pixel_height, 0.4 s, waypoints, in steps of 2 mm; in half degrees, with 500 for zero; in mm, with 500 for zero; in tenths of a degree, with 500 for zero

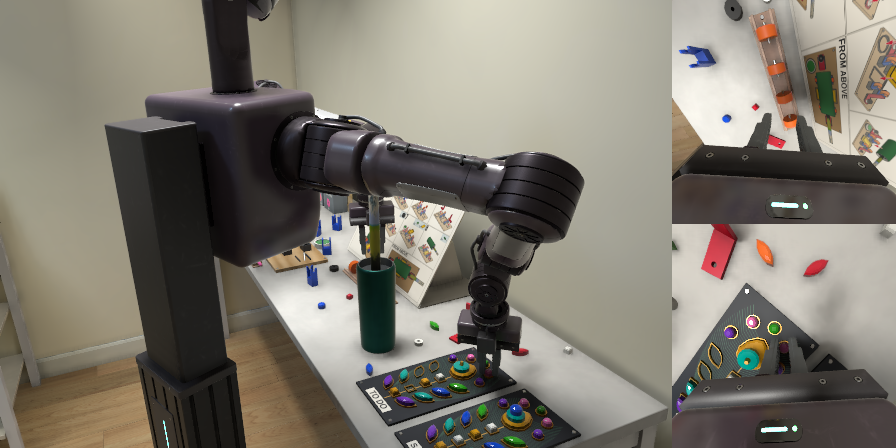R 266 636 921, 8 98 19, 92 0 -39, 13. L 66 535 1314, 0 100 0, 100 0 4, 35. Base. Camera 1460, -2 33 94, 100 5 0

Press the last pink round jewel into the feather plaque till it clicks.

R488365412500500500515 L372248462 B500500500
